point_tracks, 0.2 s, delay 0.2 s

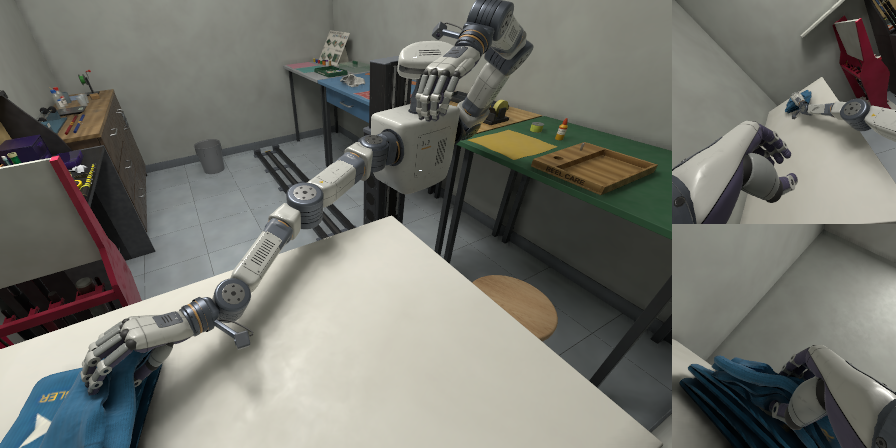R -356 254 504, -61 77 -21, -38 -51 -77, 31, tips 15 24 124, 21 69 125, 4 70 125, -13 70 122, -28 72 109. L 203 -236 690, -14 89 43, 75 -19 64, 22, tips 15 -28 124, 21 -66 125, 4 -65 125, -13 -67 121, -28 -68 109. Base. Camera 1362, -5 -81 -58
0: (163.7, 320.9, 0.530)
1: (123.0, 386.4, 0.524)
2: (93.4, 382.4, 0.485)
3: (0.015, 0.024, 0.124)
4: (0.021, 0.069, 0.125)
5: (0.004, 0.070, 0.125)
6: (-0.013, 0.070, 0.122)
7: (-0.028, 0.072, 0.109)
10: (445.0, 50.3, 0.639)
11: (434.6, 113.3, 0.703)
12: (423.6, 112.7, 0.676)
13: (0.015, -0.028, 0.124)
14: (0.021, -0.066, 0.125)
15: (0.004, -0.065, 0.125)
16: (-0.013, -0.067, 0.121)
17: (-0.028, -0.068, 0.109)
base: (0.000, 0.000, 0.000)

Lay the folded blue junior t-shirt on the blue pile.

0: (161.1, 320.2, 0.526)
1: (123.0, 386.6, 0.524)
2: (86.5, 381.7, 0.477)
3: (0.015, 0.019, 0.124)
4: (0.021, 0.075, 0.125)
5: (0.004, 0.075, 0.125)
6: (-0.013, 0.075, 0.122)
7: (-0.028, 0.077, 0.109)
10: (444.8, 50.2, 0.639)
11: (434.5, 113.2, 0.704)
12: (423.4, 112.6, 0.676)
13: (0.015, -0.027, 0.124)
14: (0.021, -0.066, 0.126)
15: (0.004, -0.066, 0.125)
17: (-0.028, -0.067, 0.109)
